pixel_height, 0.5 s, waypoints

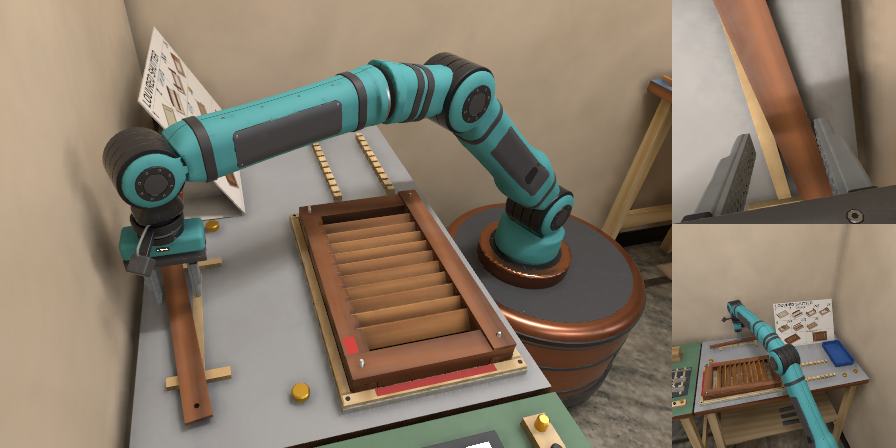R -239 550 523, 0 100 0, -97 0 -24, 48. Camera 607, 1 62 78, 100 -2 0

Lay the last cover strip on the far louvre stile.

R178306023500486500500
